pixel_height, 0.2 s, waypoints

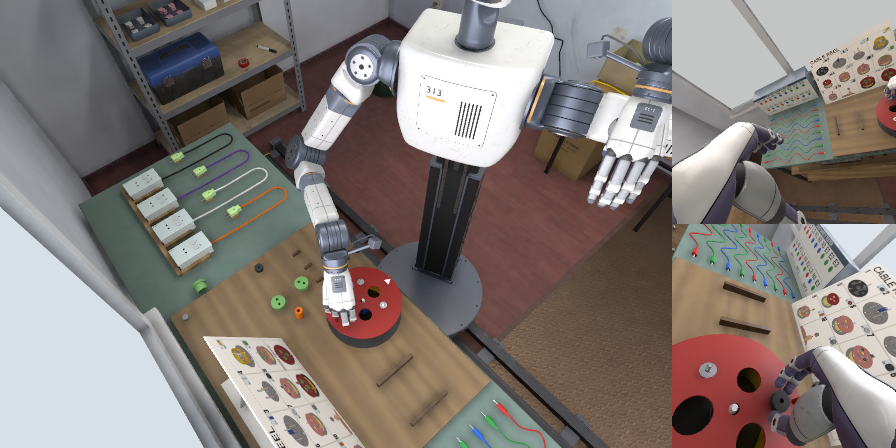R -43 1071 494, 0 100 0, 10 0 -99, 28, tips 14 26 124, 24 69 125, 7 68 125, -9 40 64, -21 39 57. L 423 609 523, 0 100 0, 46 0 89, 96, tips 15 12 123, 21 -106 124, 4 -106 125, -13 -107 122, -28 -104 102. Base. Camera 1177, -5 81 58, 100 7 0

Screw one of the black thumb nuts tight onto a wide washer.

R345309106500447500502t500500500i500501500m500502500l500500500 L601173568500500500500 B500500500
